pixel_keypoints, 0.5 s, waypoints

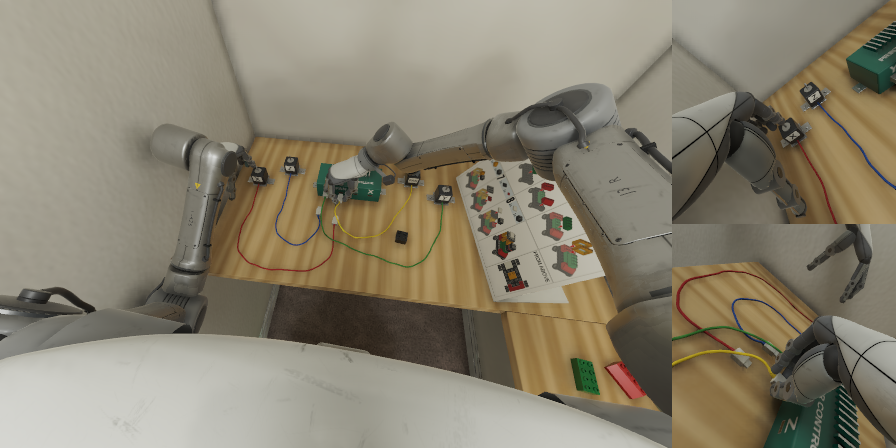R 11 -80 782, -8 54 84, -100 -2 -8, 11, tips 16 34 135, 27 60 136, 7 62 137, -11 44 70. L -263 -126 717, 0 53 85, -17 84 -52, 104, tips 9 10 133, 25 -112 135, 6 -113 135, -11 -113 131. Camera 664, 0 -53 -85

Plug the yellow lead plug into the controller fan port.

R507416504505458503499457504t501506499i498496499m500495497r500500499 L391382500398457500414408500
